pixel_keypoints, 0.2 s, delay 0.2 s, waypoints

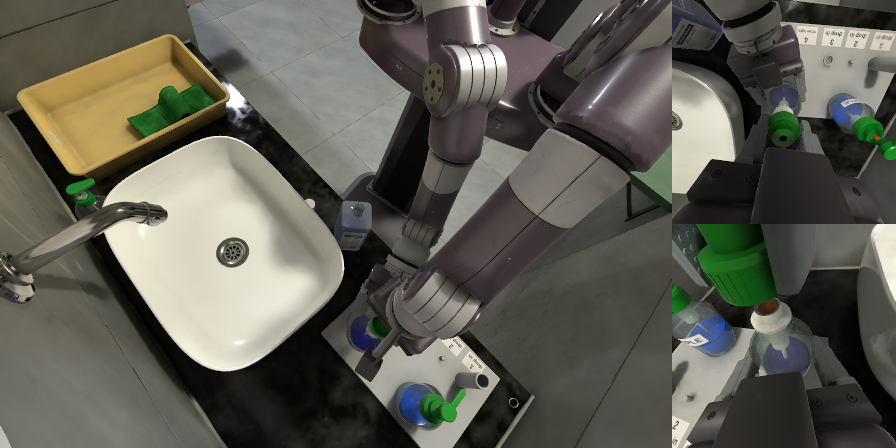R 67 209 640, -45 89 8, -89 -45 9, 73. L 82 166 535, -12 40 91, 59 76 -26, 42. Base. Camera 1476, 13 -41 -90

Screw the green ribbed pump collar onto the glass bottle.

R560577499551671499513639498 L564635554552670545533630540 B500500500
